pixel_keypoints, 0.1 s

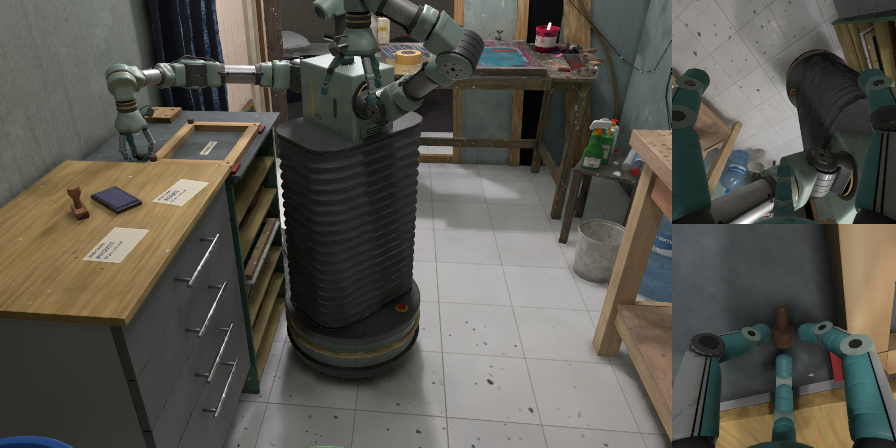R -619 -211 1692, 2 86 50, 57 40 -71, 31, tips 0 -23 146, 21 12 147, -20 12 147. L 54 -323 1313, 2 86 51, -99 -6 15, 142, tips 0 82 147, 71 -41 147, -71 -41 147. Base. Camera 1599, -2 -86 -51

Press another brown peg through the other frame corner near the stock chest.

R294343500300395498305401502t500503500i496498500m504498500 L521224500 B500500500
